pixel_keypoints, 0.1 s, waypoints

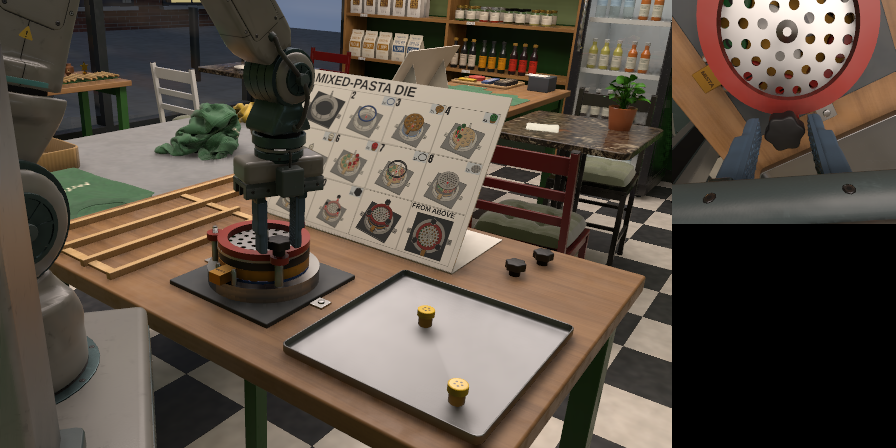R -79 23 870, -4 93 36, 87 -15 46, 40. Base. Camera 437, 3 -93 -36

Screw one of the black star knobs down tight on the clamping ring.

R442397498429534488455513511 B501500500
